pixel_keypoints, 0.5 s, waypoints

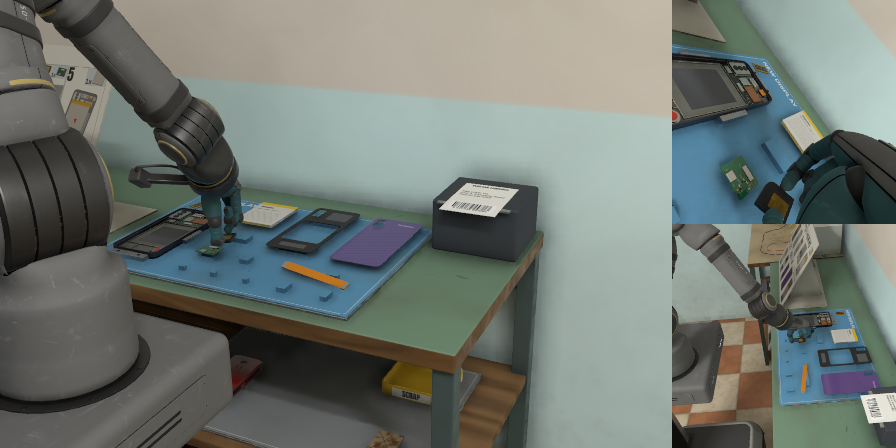R -148 21 1115, 5 91 41, 22 -41 89, 10, tips 14 23 91, 15 54 91, 6 37 55. Base. Camera 1278, -3 -93 -36

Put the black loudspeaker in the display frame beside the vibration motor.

R310386525318510535313500524t500503499i501496498m500500500 B500500500
